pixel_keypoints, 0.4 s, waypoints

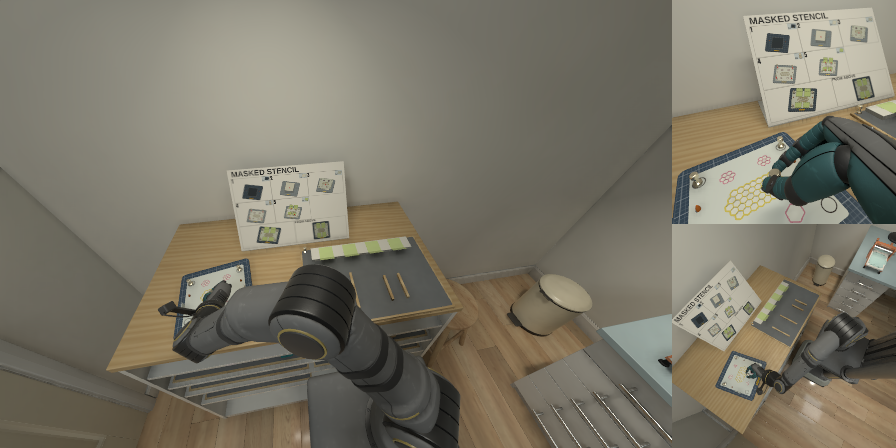R -349 192 628, -67 23 70, 48 -60 65, 1, tips 14 29 105, 13 50 106, 5 37 56. Base. Camera 660, 0 -74 -68

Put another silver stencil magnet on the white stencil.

R367618537346637495349630488t499506498i500494498m500500501 B500500500
